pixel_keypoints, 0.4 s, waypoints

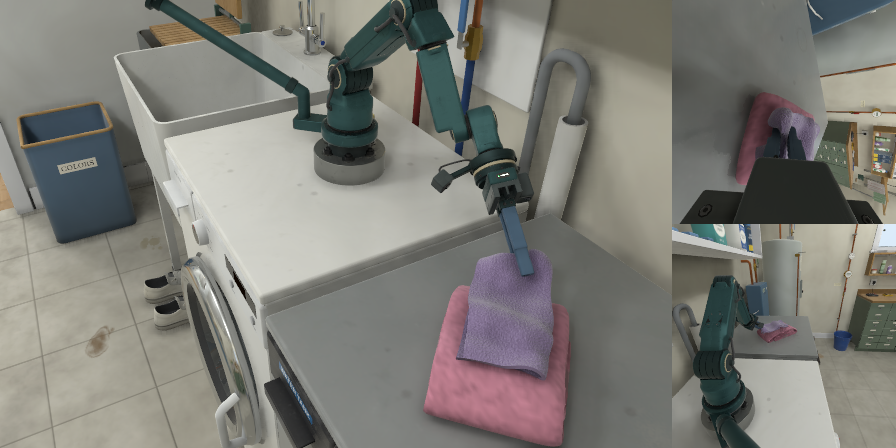R 264 62 787, 19 93 -31, -14 -29 -95, 9. Camera 595, 0 -81 -59

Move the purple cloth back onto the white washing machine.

R664436491686555483690549488
